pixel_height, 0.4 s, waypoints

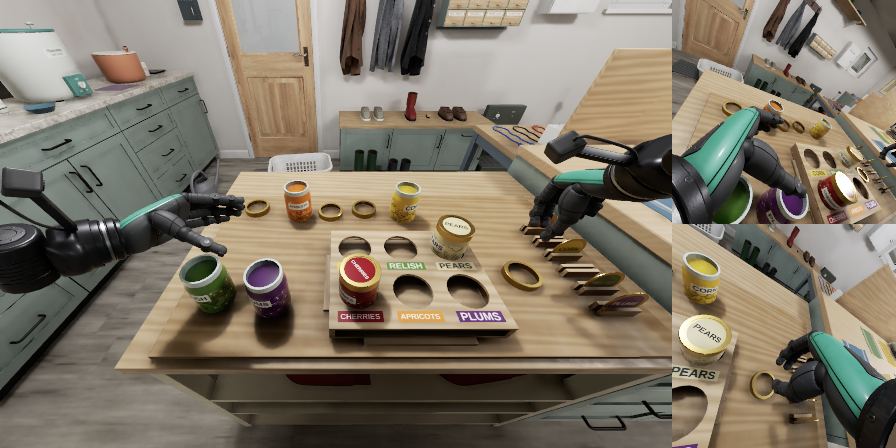R 370 268 293, 3 100 -1, 35 0 94, 22, tips 15 28 125, 24 65 126, 6 65 125, -10 40 66, -22 39 59. L -181 252 284, 93 35 8, 9 1 -100, 96, tips 15 12 123, 21 -106 124, 4 -107 125, -13 -107 122, -28 -102 103. Base. Head 0 30. Camera 434, 0 67 75, 100 0 0

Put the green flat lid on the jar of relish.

R648260147500467502501t500500500i499500499m500499499l500500500 L148255146500501500500t500500501i500500500m500500500r500500500l500500500 B500500500
